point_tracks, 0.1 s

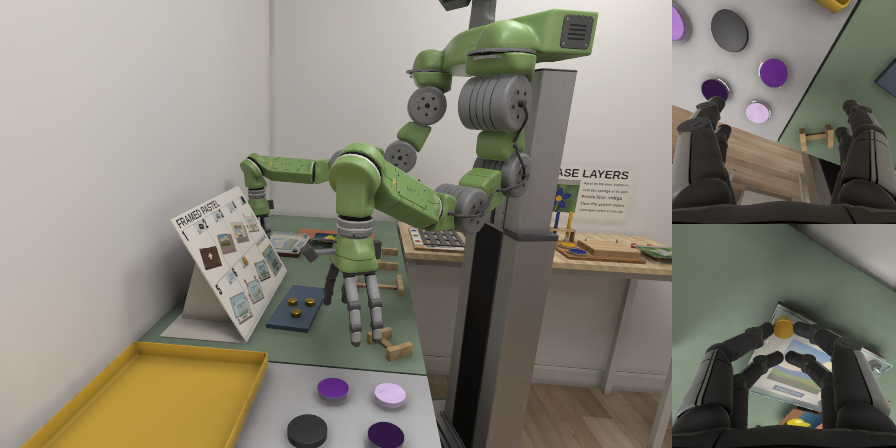R -262 52 1434, 4 96 28, -36 -25 90, 20, tips 18 -18 147, 18 18 147, -18 9 143, -18 -8 143. L 25 161 722, -4 97 25, -32 -25 91, 126, tips 18 74 147, 18 -74 147, -18 -74 147, -18 74 147. Base. Camera 478, 4 -97 -26
0: (257.0, 204.6, 1.401)
1: (261.2, 239.6, 1.416)
2: (259.1, 236.4, 1.452)
3: (0.018, -0.018, 0.147)
4: (0.018, 0.018, 0.147)
5: (-0.018, 0.009, 0.143)
6: (-0.018, -0.008, 0.143)
10: (352.4, 249.6, 0.691)
11: (335.6, 297.1, 0.788)
12: (365.2, 335.3, 0.655)
13: (0.018, 0.074, 0.147)
14: (0.018, -0.074, 0.147)
15: (-0.018, -0.074, 0.147)
16: (-0.018, 0.074, 0.147)
base: (0.000, 0.000, 0.000)

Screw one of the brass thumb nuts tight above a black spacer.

0: (257.1, 204.9, 1.401)
1: (260.7, 239.3, 1.422)
2: (259.8, 237.3, 1.445)
3: (0.018, -0.007, 0.143)
4: (0.018, 0.004, 0.141)
5: (-0.018, 0.004, 0.142)
6: (-0.018, -0.006, 0.142)
10: (352.6, 249.5, 0.691)
11: (335.7, 297.0, 0.788)
12: (365.3, 335.2, 0.655)
